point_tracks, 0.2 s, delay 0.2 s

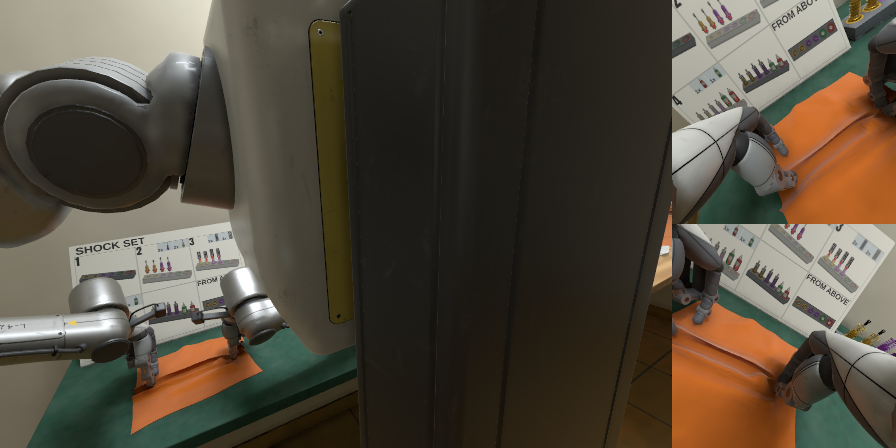R -245 309 724, -2 98 21, -42 -20 89, 0, tips 18 45 132, 18 60 134, 7 49 68, -11 47 60. L -402 330 662, 20 97 14, 40 5 -91, 13, tips 15 -29 134, 17 -70 135, 7 -47 80, -11 -43 71. Base. Camera 482, -6 -97 -25
0: (230.2, 305.9, 0.699)
1: (233.3, 354.4, 0.715)
2: (232.3, 349.6, 0.733)
3: (0.018, 0.045, 0.132)
4: (0.018, 0.060, 0.134)
5: (0.007, 0.049, 0.068)
6: (-0.011, 0.047, 0.060)
10: (135.4, 323.1, 0.645)
11: (150.5, 377.5, 0.647)
12: (152.8, 369.8, 0.677)
13: (0.015, -0.029, 0.134)
14: (0.017, -0.070, 0.135)
15: (0.007, -0.047, 0.080)
16: (-0.011, -0.043, 0.071)
base: (0.000, 0.000, 0.000)

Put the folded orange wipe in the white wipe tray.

0: (230.6, 306.5, 0.701)
1: (233.8, 354.9, 0.717)
2: (232.9, 350.1, 0.734)
3: (0.020, 0.066, 0.123)
4: (0.022, 0.040, 0.124)
5: (0.007, 0.048, 0.068)
10: (136.4, 319.8, 0.658)
11: (151.1, 373.3, 0.659)
12: (153.5, 365.6, 0.691)
14: (0.016, -0.075, 0.136)
15: (0.007, -0.047, 0.079)
